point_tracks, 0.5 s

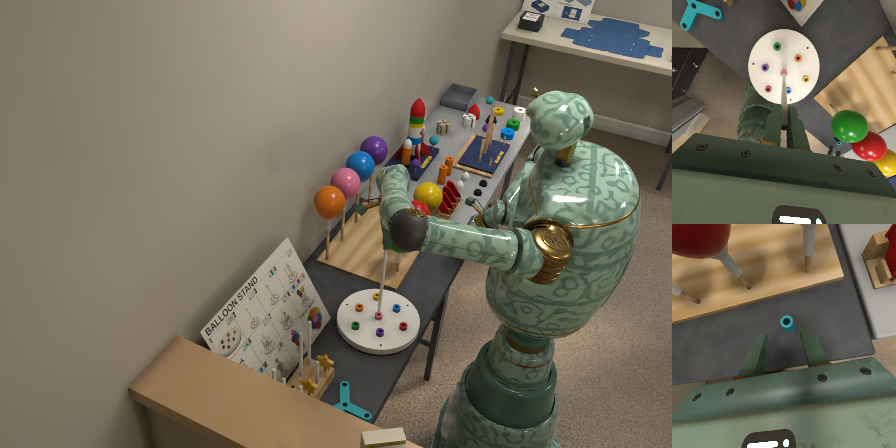R 401 52 2250, -61 42 68, 45 -52 72, 43. L 139 53 1826, -3 78 62, -5 -62 78, 9. Base. Camera 1497, 4 -78 -62
0: (480.3, 223.6, 2.169)
1: (450.5, 243.5, 2.227)
2: (456.4, 233.4, 2.273)
10: (389.5, 207.3, 1.752)
11: (385.2, 238.8, 1.838)
12: (386.3, 245.6, 1.815)
base: (0.000, 0.000, 0.000)

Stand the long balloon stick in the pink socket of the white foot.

0: (480.3, 223.6, 2.169)
1: (450.5, 243.5, 2.227)
2: (456.5, 233.4, 2.273)
10: (389.0, 212.7, 1.759)
11: (385.0, 244.5, 1.843)
12: (385.8, 249.3, 1.827)
